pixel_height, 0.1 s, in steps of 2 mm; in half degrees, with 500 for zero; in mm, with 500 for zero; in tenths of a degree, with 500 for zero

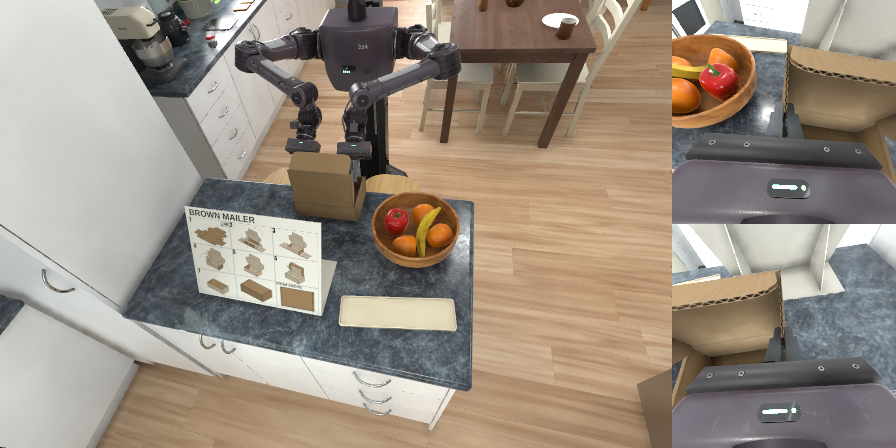R -242 831 874, -28 52 -81, -95 0 33, 3. L -51 831 828, -12 52 -84, -99 0 15, 4. Base. Camera 1885, -10 79 61, 99 13 0

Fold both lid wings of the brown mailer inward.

R299174519491499502503 L353178519490501502503 B500500500
